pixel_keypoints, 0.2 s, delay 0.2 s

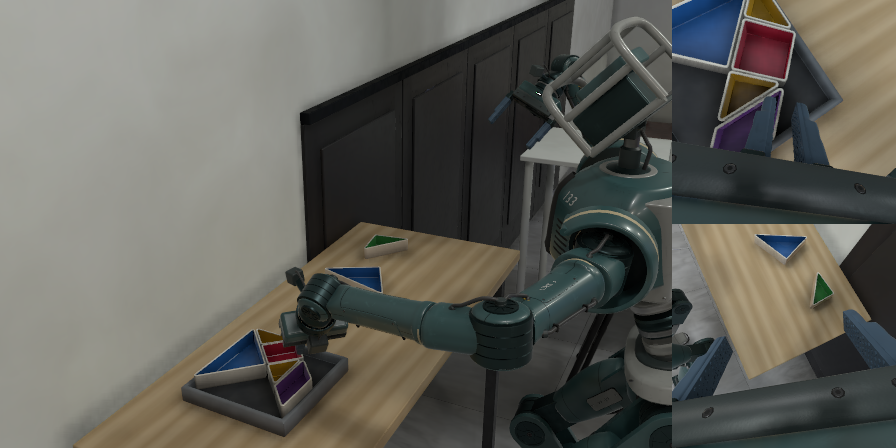R 433 -229 1847, -66 75 0, -66 -57 48, 110. L -52 224 1376, -14 51 85, 96 -13 23, 18. Base. Camera 841, -3 -92 -39

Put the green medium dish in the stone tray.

R705306501694381501653340501 L478640501481677500461682500 B496460500
